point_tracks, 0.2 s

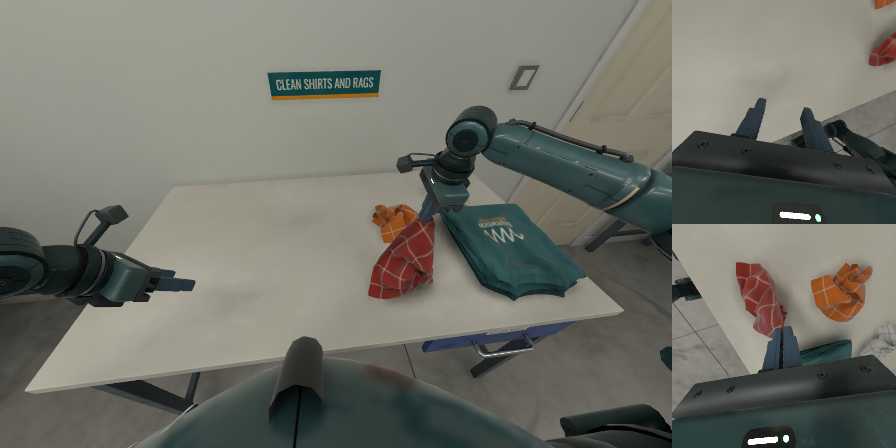R 208 -20 522, -3 61 79, -7 -79 60, 2. L -305 108 429, 28 32 90, 91 22 -36, 49. Base. Head -7 43. Camera 1381, 0 -73 -68
0: (446.3, 174.0, 0.426)
1: (425.8, 217.9, 0.515)
2: (422.8, 210.6, 0.528)
10: (97.9, 271.5, 0.321)
11: (187.7, 285.0, 0.417)
12: (164.3, 273.6, 0.442)
base: (0.000, 0.000, 0.000)
head: (-0.119, 0.750)

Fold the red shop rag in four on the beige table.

0: (446.3, 160.8, 0.402)
1: (423.5, 206.9, 0.495)
2: (421.1, 199.9, 0.507)
10: (98.0, 271.4, 0.321)
11: (187.8, 284.9, 0.417)
12: (164.3, 273.6, 0.442)
head: (-0.120, 0.750)
